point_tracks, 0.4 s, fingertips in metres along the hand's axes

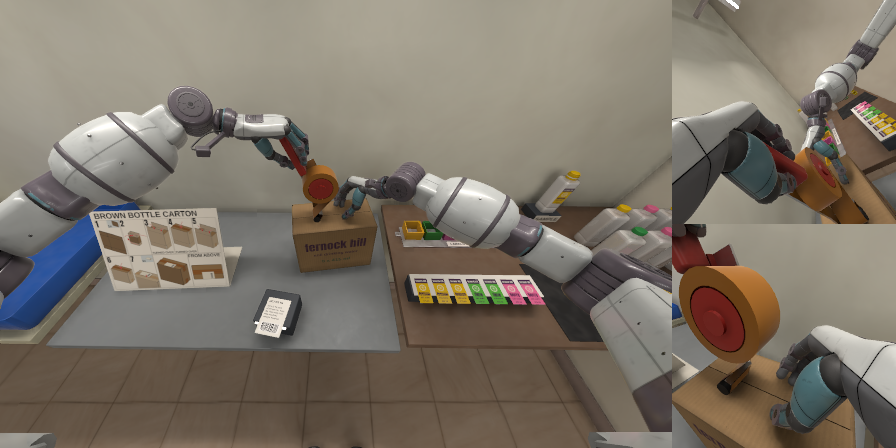R 24 -54 778, -50 66 56, -29 -74 61, 40, tips 21 28 153, 34 88 155, 9 89 154. L -109 -178 620, 46 44 77, -86 42 27, 16, tips 21 -37 153, 35 -73 155, 9 -74 155. Base. Head 0 46. Camera 1533, 0 -70 -72
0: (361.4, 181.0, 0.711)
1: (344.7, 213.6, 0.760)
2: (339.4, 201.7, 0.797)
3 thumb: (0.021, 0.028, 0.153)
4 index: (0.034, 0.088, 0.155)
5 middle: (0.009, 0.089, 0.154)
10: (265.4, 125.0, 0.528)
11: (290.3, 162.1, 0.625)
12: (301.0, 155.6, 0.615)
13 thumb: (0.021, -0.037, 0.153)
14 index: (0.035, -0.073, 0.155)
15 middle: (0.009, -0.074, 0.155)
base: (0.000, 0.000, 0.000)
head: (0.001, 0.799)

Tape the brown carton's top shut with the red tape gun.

0: (360.9, 184.3, 0.720)
1: (344.8, 217.0, 0.767)
2: (339.2, 204.6, 0.806)
3 thumb: (0.018, 0.025, 0.154)
5 middle: (0.009, 0.088, 0.155)
10: (254.2, 136.5, 0.546)
11: (282.0, 169.8, 0.641)
12: (288.1, 166.2, 0.635)
13 thumb: (0.029, -0.067, 0.143)
14 index: (0.031, -0.055, 0.147)
15 middle: (0.008, -0.062, 0.150)
head: (0.004, 0.800)
